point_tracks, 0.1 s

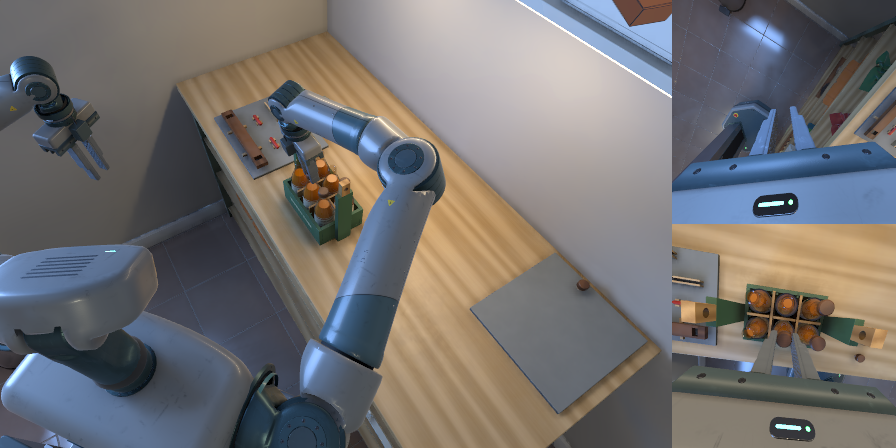R -66 -133 1108, 13 48 87, 53 71 -47, 26. L -580 -133 1020, 0 56 83, 35 -78 52, 24. Base. Camera 1034, 0 -56 -83
0: (301.2, 143.6, 1.004)
1: (305.7, 167.2, 1.119)
2: (314.4, 178.6, 1.097)
10: (71.6, 132.5, 0.921)
11: (103.0, 162.4, 1.032)
12: (91.4, 175.1, 1.009)
base: (0.000, 0.000, 0.000)

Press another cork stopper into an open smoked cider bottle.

0: (301.1, 145.0, 1.011)
1: (308.1, 171.4, 1.120)
2: (311.8, 176.3, 1.111)
10: (71.6, 132.6, 0.921)
11: (102.9, 162.5, 1.032)
12: (91.3, 175.2, 1.009)
